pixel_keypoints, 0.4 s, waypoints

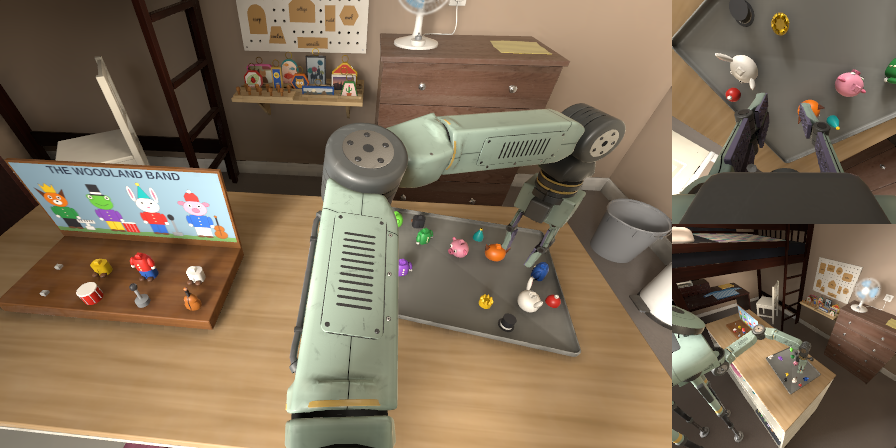R 372 47 646, 0 75 66, -67 -50 56, 40. Base. Head 5 42. Camera 1353, 0 -74 -67

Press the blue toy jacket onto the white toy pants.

R746468513732549516701527510 B500500500 E500500
